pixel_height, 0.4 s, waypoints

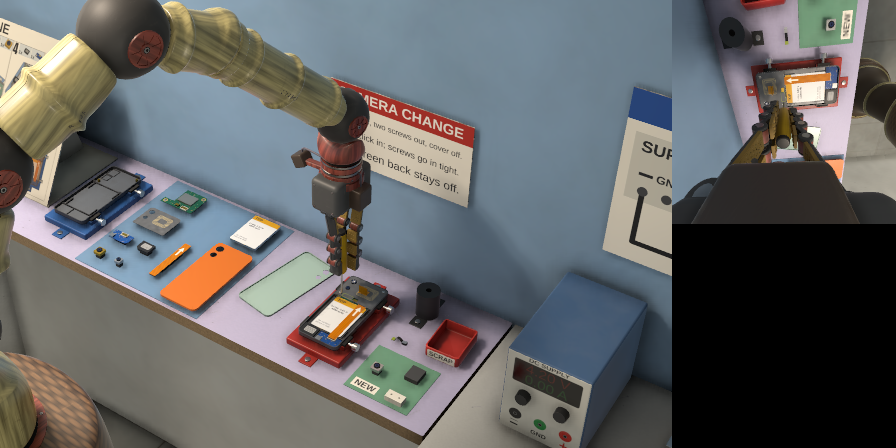R 9 1176 1382, 0 100 0, -60 0 -80, 15. Camera 1280, 0 62 78, 100 0 0

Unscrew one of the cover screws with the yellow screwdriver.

R341258104501393500485
